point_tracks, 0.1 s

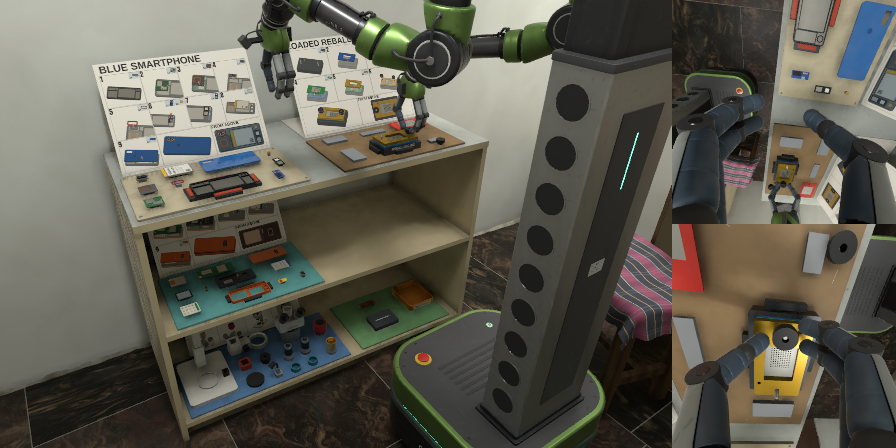R 216 -289 1528, 3 87 49, 65 35 -67, 28, tips 0 -23 145, 12 22 147, -12 22 147. L -137 -315 1205, 1 86 51, -52 -43 73, 39, tips 0 28 145, 12 -28 147, -12 -28 146. Base. Camera 1365, 0 -86 -52
0: (410.0, 84.1, 1.469)
1: (402.1, 123.2, 1.544)
2: (414.4, 126.9, 1.511)
3: (0.000, -0.023, 0.145)
4: (0.012, 0.022, 0.147)
5: (-0.012, 0.022, 0.147)
10: (272.5, 33.4, 1.144)
11: (270.6, 84.5, 1.227)
12: (281.7, 90.5, 1.184)
13: (0.000, 0.028, 0.145)
14: (0.012, -0.028, 0.147)
15: (-0.012, -0.028, 0.146)
base: (0.000, 0.000, 0.000)

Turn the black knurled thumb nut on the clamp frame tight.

0: (409.9, 84.4, 1.470)
1: (403.9, 124.0, 1.539)
2: (412.4, 126.6, 1.516)
3: (0.000, -0.013, 0.145)
4: (0.012, 0.016, 0.147)
5: (-0.012, 0.012, 0.147)
10: (272.4, 33.5, 1.144)
11: (270.5, 84.5, 1.227)
12: (281.7, 90.6, 1.184)
14: (0.012, -0.027, 0.147)
